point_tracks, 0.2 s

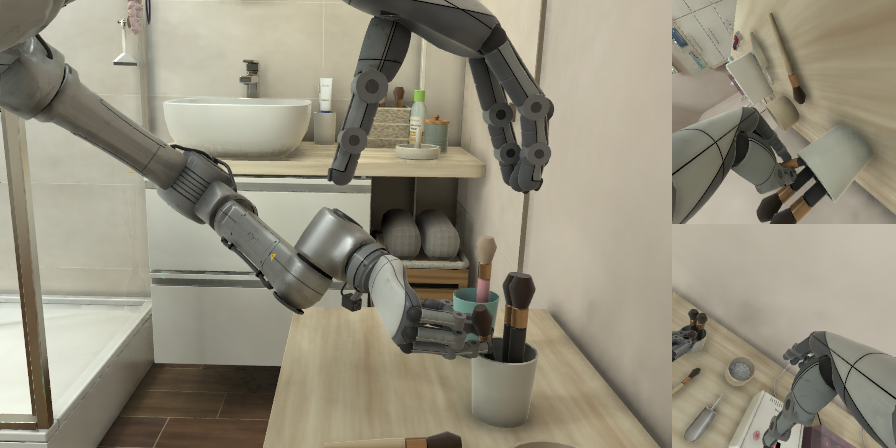R 65 -40 442, -2 97 23, 100 2 -1, 104, tips 9 -10 133, 25 112 135, 7 113 135, -11 113 131. L 170 137 745, 97 25 -8, 19 -45 87, 4, tips 16 -33 134, 18 -59 136, 7 -48 68, -11 -47 61. Camera 412, 2 -97 -23
0: (438.2, -16.9, 0.414)
1: (339.5, 163.9, 0.443)
2: (517.5, 167.8, 0.441)
3: (0.009, -0.010, 0.133)
4: (0.025, 0.112, 0.135)
5: (0.007, 0.113, 0.135)
6: (-0.011, 0.113, 0.131)
10: (380.3, 312.9, 0.755)
11: (479.4, 333.1, 0.756)
12: (479.6, 345.6, 0.735)
13: (0.016, -0.033, 0.134)
14: (0.018, -0.059, 0.136)
15: (0.007, -0.048, 0.068)
16: (-0.011, -0.047, 0.061)

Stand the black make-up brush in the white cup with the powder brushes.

0: (438.1, -16.9, 0.414)
1: (339.6, 164.1, 0.443)
2: (517.5, 167.8, 0.441)
10: (381.3, 315.7, 0.756)
11: (480.2, 336.8, 0.756)
12: (480.4, 347.3, 0.738)
13: (0.017, -0.045, 0.131)
14: (0.020, -0.047, 0.131)
